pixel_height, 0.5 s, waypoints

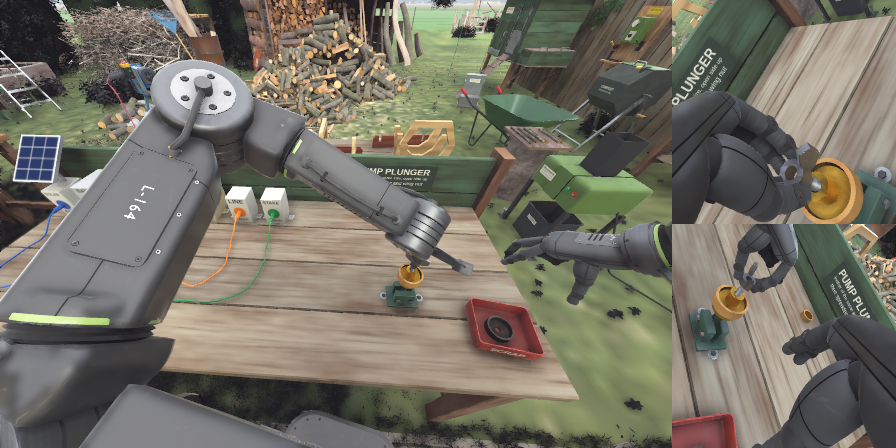R 345 335 208, 0 100 0, -60 0 80, 81, tips 12 -10 103, 20 89 104, 5 89 105, -8 34 55, -18 33 50. L 175 401 294, 1 100 0, -52 0 -85, 14, tips 13 -24 105, 20 -51 106, 5 -51 105, -9 -36 47, -18 -35 43. Base. Camera 571, 0 70 71, 100 0 0

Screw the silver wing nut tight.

R537276236500500501500t500500500i500499500m500500500r500500499l499500499 L413264149500500500486t502490498i499507498m500504498r500501501l500501501 B500500500
